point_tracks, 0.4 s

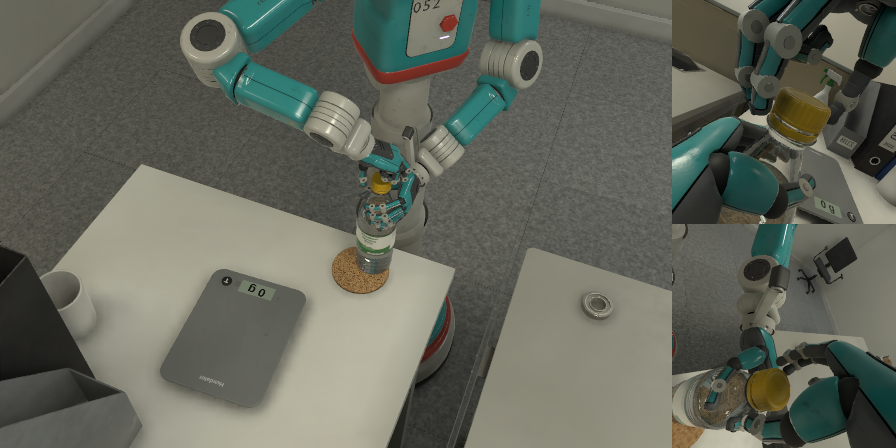R 69 -67 1057, -1 64 77, 98 -15 14, 43, tips 10 5 82, 16 58 83, 4 58 83, -7 27 43, -15 26 38. L 49 -31 1092, -96 27 1, -21 -75 63, 17, tips 12 -15 81, 14 -39 81, 3 -44 81, -9 -53 80, -18 -63 70. Camera 1732, 0 -64 -77
0: (385.6, 119.1, 0.965)
1: (360.2, 181.8, 1.053)
2: (400.8, 175.7, 1.061)
3: (0.010, 0.005, 0.082)
4: (0.016, 0.058, 0.083)
5: (0.004, 0.058, 0.083)
6: (-0.007, 0.027, 0.043)
7: (-0.015, 0.026, 0.038)
10: (440.4, 182.3, 1.092)
11: (363.6, 194.3, 1.104)
12: (369.1, 211.6, 1.081)
13: (0.012, -0.015, 0.081)
14: (0.014, -0.039, 0.081)
15: (0.003, -0.044, 0.081)
16: (-0.009, -0.053, 0.080)
17: (-0.018, -0.063, 0.070)

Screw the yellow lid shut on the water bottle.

0: (385.2, 117.6, 0.966)
1: (369.9, 178.8, 1.056)
2: (390.3, 175.7, 1.061)
3: (0.010, 0.015, 0.082)
4: (0.016, 0.044, 0.083)
5: (0.004, 0.047, 0.083)
7: (-0.014, 0.026, 0.039)
10: (440.2, 183.5, 1.095)
11: (364.6, 198.5, 1.102)
12: (367.8, 208.8, 1.089)
13: (0.009, -0.041, 0.072)
14: (0.013, -0.032, 0.078)
15: (0.003, -0.039, 0.079)
16: (-0.009, -0.047, 0.079)
17: (-0.020, -0.054, 0.073)
